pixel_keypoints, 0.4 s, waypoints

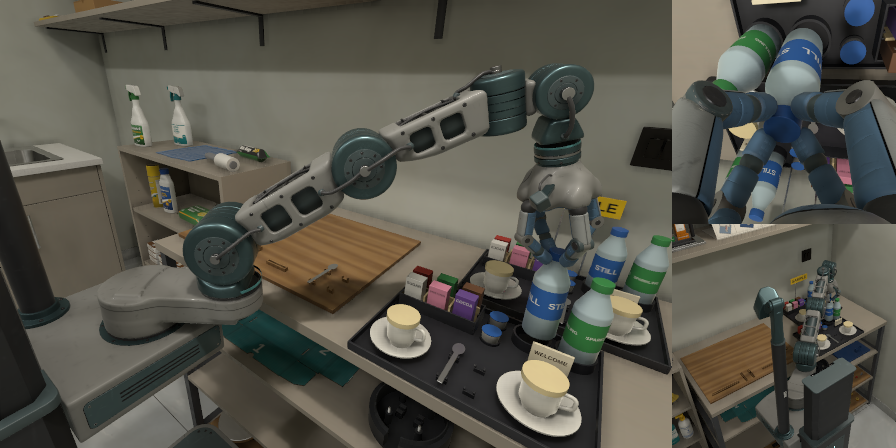R 374 46 579, 25 89 38, -5 -37 93, 23, tips 0 -21 157, 21 0 157, 0 21 157, -23 0 157. Base. Camera 1319, 3 -92 -39

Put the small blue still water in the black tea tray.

R719442500723547516711535492t500520489i472498484m500471482r528498485 B500500500
